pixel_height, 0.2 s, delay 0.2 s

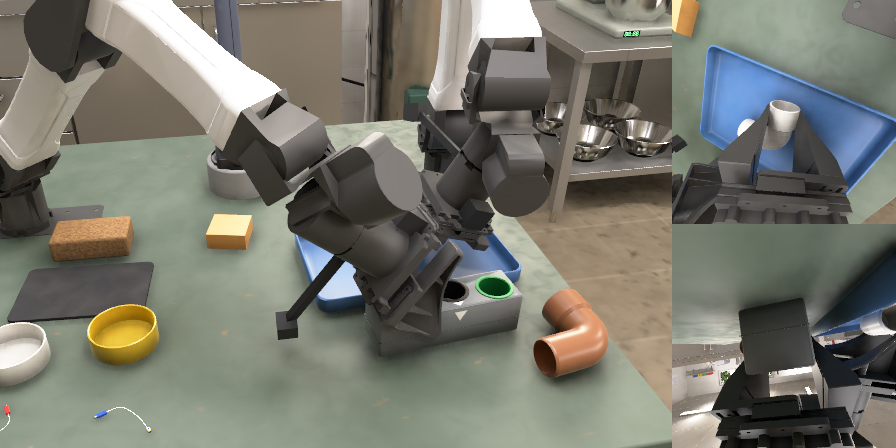R 89 453 545, 74 64 22, -28 0 96, 50. L 88 446 718, -45 89 10, 85 38 36, 36. Camera 478, 0 53 85, 100 0 0

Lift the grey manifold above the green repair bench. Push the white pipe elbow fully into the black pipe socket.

R410306037500499502490 L418187091489505498496
